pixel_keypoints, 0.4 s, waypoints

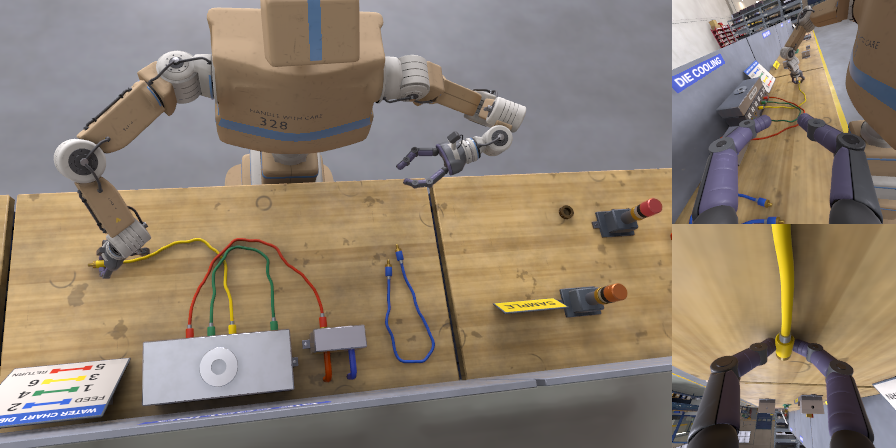R -656 110 1364, -62 31 72, 13 95 -29, 15, tips 0 -16 146, 0 16 146. L 174 -126 1203, -94 34 1, -29 -83 48, 30, tips 0 24 146, 0 -23 147. Base. Camera 1426, 14 -31 -94

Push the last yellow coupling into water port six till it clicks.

R279536460267552461268563465t500513494i500480491 L614399500564409501572437498t500500500i500500500 B500500500
